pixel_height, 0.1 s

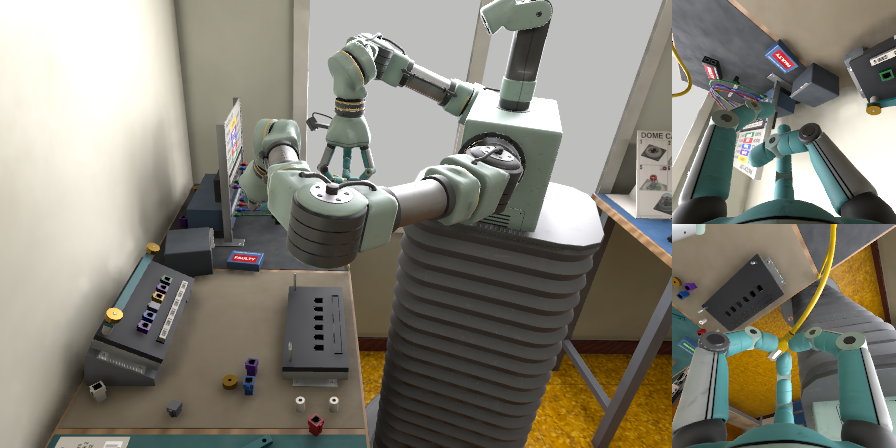R 42 399 907, 1 100 -3, 89 0 47, 13, tips 0 -16 132, 12 7 132, -12 7 131. L -154 462 906, -28 81 52, -34 43 -84, 31, tips 0 -29 102, 18 -11 146, -18 -10 147. Base. Camera 697, 2 48 88, 100 -5 0

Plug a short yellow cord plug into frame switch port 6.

R337173313498526499487t500504498i496494497m503496498 L254205235500500500499t500500500i500500500m500500500 B500500500
